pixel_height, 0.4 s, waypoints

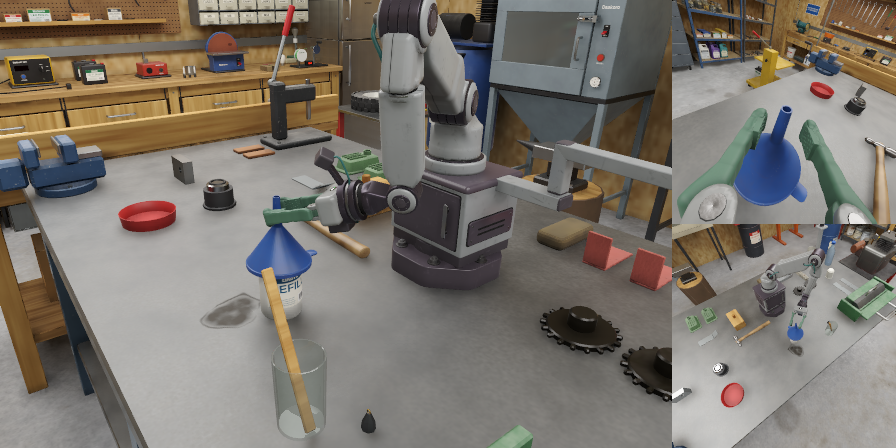R -93 324 787, -90 27 35, 37 1 93, 42. Camera 519, 0 40 91, 100 0 0

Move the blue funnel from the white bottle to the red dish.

R280210195500501500467
